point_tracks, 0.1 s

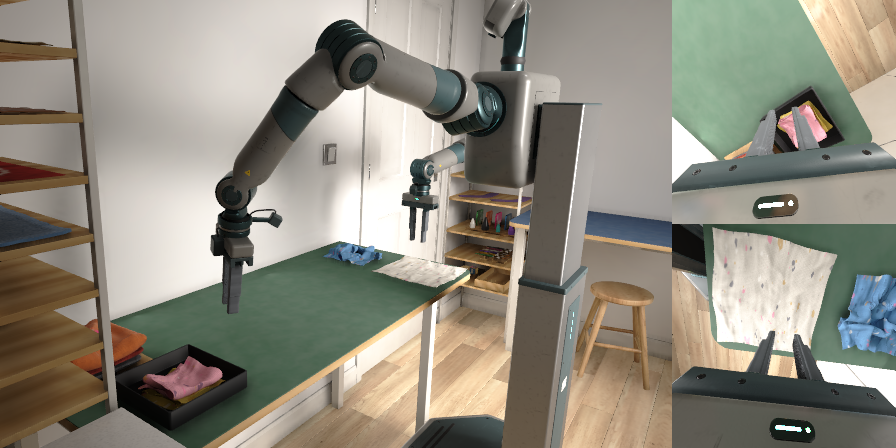R 305 53 1953, -3 97 23, -81 -16 57, 34. L -229 171 1135, -12 93 36, 43 37 -82, 30. Base. Camera 1396, 2 -97 -24
0: (418.8, 205.6, 1.926)
1: (423.3, 238.3, 1.938)
2: (410.4, 235.9, 1.969)
10: (232.2, 251.7, 1.092)
11: (232.6, 307.8, 1.115)
12: (226.5, 296.2, 1.156)
base: (0.000, 0.000, 0.000)

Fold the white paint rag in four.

0: (418.8, 205.5, 1.926)
1: (423.3, 238.3, 1.938)
2: (410.4, 235.9, 1.969)
10: (238.6, 245.5, 1.126)
11: (238.9, 300.3, 1.146)
12: (234.6, 289.4, 1.190)
